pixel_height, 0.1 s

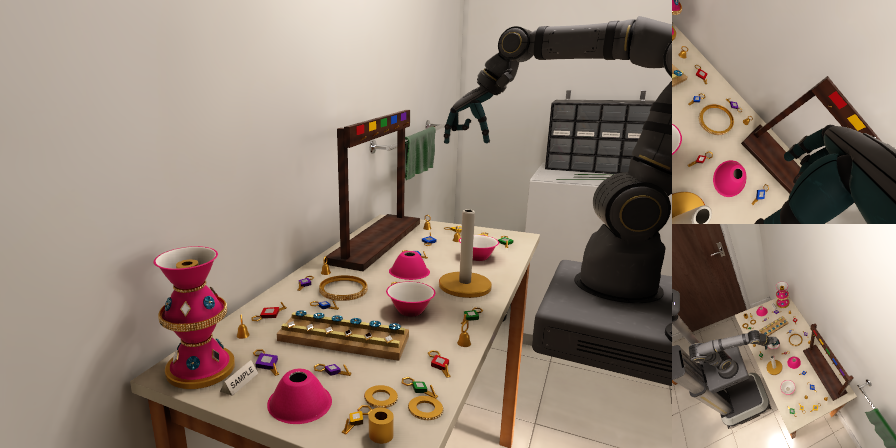R 284 180 1137, 6 100 -2, -87 6 49, 53, tips 13 -5 104, 13 83 105, 5 37 62. Base. Camera 537, -1 31 95, 100 3 0

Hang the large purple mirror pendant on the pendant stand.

R440154329498496497484t500513500i500487500m500500500
